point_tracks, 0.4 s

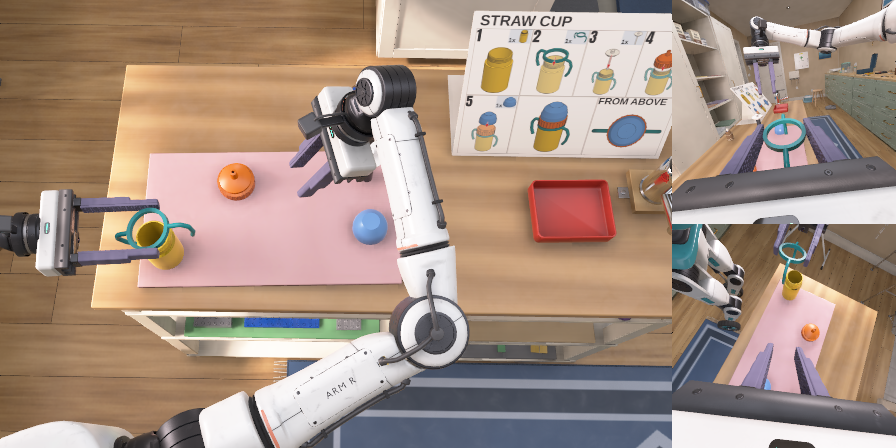R -52 -76 1008, -44 35 82, -27 -93 25, 40. L -296 8 1018, 99 -4 12, 8 94 -33, 71. Camera 1177, 0 -34 -94
0: (335.7, 140.6, 0.909)
1: (306.8, 192.6, 1.001)
2: (297.2, 158.3, 1.016)
10: (71.9, 231.3, 1.003)
11: (149.7, 255.1, 1.003)
12: (150.4, 201.4, 1.033)

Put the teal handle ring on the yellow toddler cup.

0: (364.7, 107.4, 0.954)
1: (356.6, 160.5, 1.055)
2: (341.0, 130.7, 1.071)
10: (66.7, 223.6, 1.005)
11: (146.0, 249.8, 1.032)
12: (145.6, 200.0, 1.061)
